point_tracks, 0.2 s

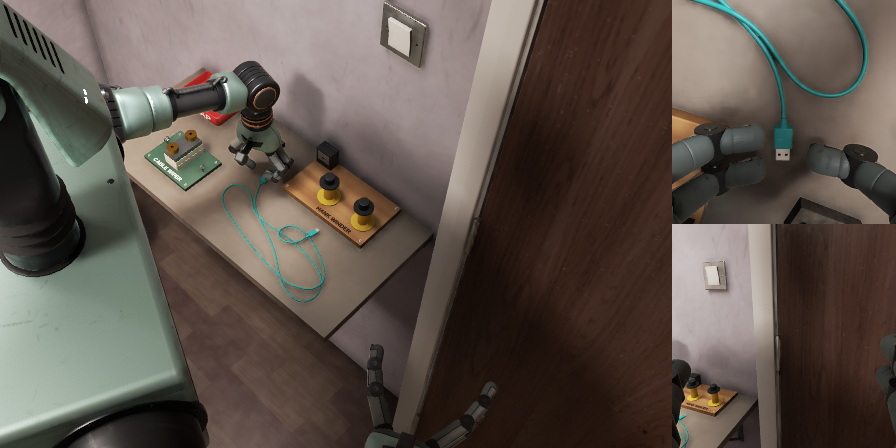R 119 191 928, 38 -78 50, 92 30 -24, 126, tips 0 -75 146, 12 74 147, -12 74 147. L -151 -107 1505, -3 59 81, -90 -37 23, 24, tips 0 22 129, 12 -19 131, -12 -19 131. Base. Camera 1195, 2 -59 -81
0: (397.7, 465.2, 0.869)
1: (375.7, 355.1, 0.946)
2: (486.8, 395.8, 0.911)
3: (0.000, -0.075, 0.146)
4: (0.012, 0.074, 0.147)
5: (-0.012, 0.074, 0.147)
10: (257.2, 130.0, 1.408)
11: (251.0, 166.8, 1.510)
12: (270.1, 174.4, 1.500)
13: (0.000, 0.022, 0.129)
14: (0.012, -0.019, 0.131)
15: (-0.012, -0.019, 0.131)
base: (0.000, 0.000, 0.000)

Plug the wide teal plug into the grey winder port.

0: (397.5, 465.8, 0.869)
1: (375.5, 355.6, 0.945)
2: (486.7, 396.3, 0.910)
10: (257.3, 133.8, 1.416)
11: (251.8, 170.4, 1.518)
12: (269.4, 177.4, 1.508)
13: (0.000, 0.021, 0.129)
14: (0.012, -0.018, 0.131)
15: (-0.012, -0.020, 0.131)
